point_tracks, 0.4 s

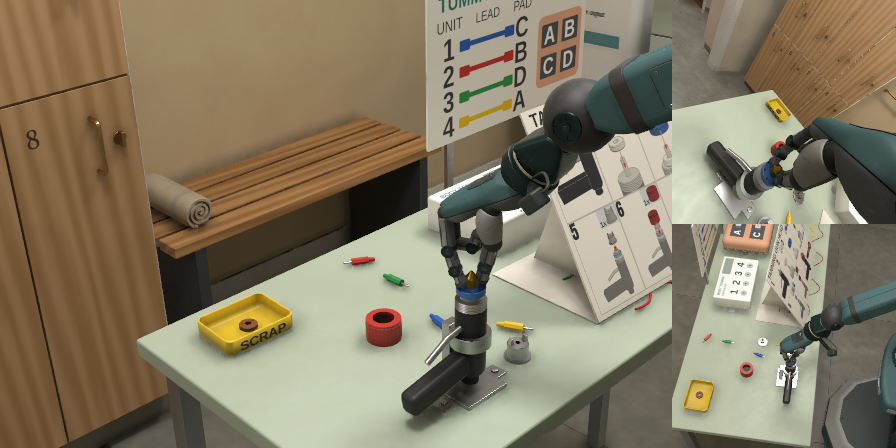R 156 58 1098, 5 90 44, -81 -22 54, 0, tips 6 38 125, 26 54 126, 7 44 71. Camera 704, -5 -90 -44
0: (471.5, 177.6, 1.046)
1: (477.8, 275.2, 1.093)
2: (462.5, 270.9, 1.104)
3: (0.006, 0.038, 0.125)
4: (0.026, 0.054, 0.126)
5: (0.007, 0.044, 0.071)

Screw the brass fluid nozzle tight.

0: (471.4, 177.6, 1.046)
1: (477.8, 275.2, 1.093)
2: (462.5, 270.9, 1.104)
3: (0.017, 0.045, 0.122)
4: (0.020, 0.046, 0.122)
